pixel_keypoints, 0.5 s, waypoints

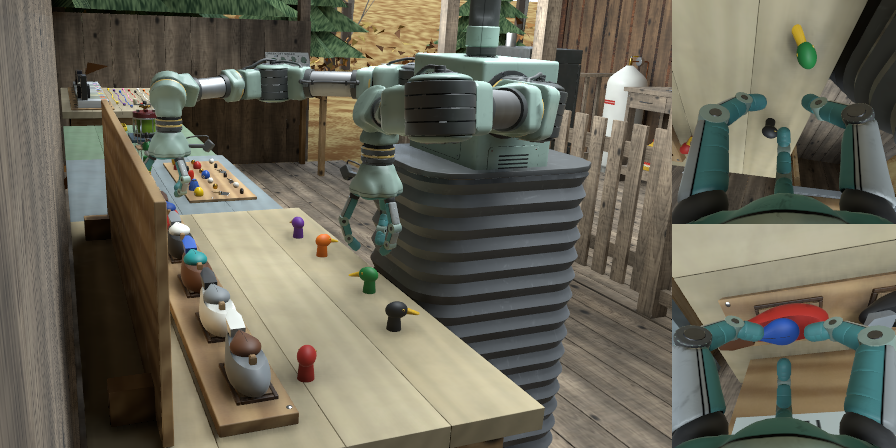R -389 -70 1635, -4 96 28, -29 26 -92, 48, tips 0 -32 132, 28 16 132, -28 16 132. L 68 34 1271, -3 96 27, 41 -24 88, 46, tips 0 31 146, 27 -16 146, -27 -16 146. Base. Camera 507, 4 -96 -28

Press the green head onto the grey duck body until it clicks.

R379350515374422511385429517t500499500i500500500m500500500 L536455554539538554526553552i500500500m500500500 B500500500
